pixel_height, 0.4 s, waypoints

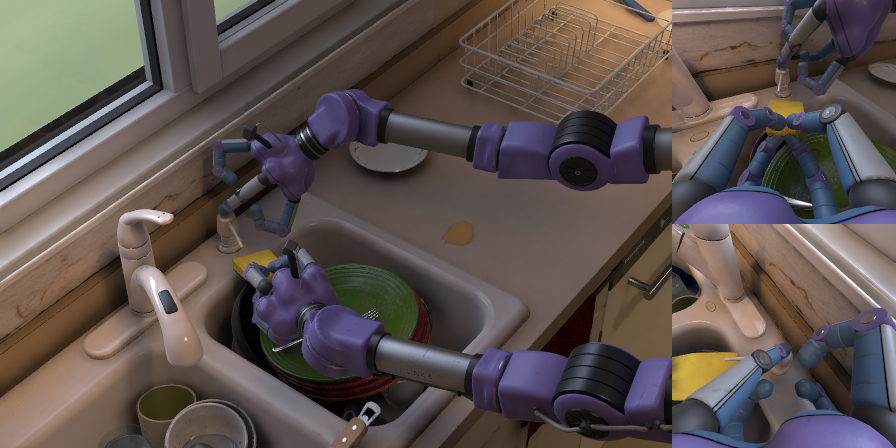R -224 1255 1495, -79 60 -14, 19 45 87, 15, tips 0 0 179, 34 0 132, 0 34 132, -34 0 132. L -147 1285 1346, -43 32 84, 53 -67 52, 11, tips 0 17 173, 13 3 172, -1 -13 172, -13 -1 172. Camera 1362, -2 66 75, 100 3 0

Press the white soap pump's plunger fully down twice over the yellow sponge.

R228218081510499498501t500500500i500500500m500500500r500500500 L267277077500500500489t500481488i472497479m501528479r528501479
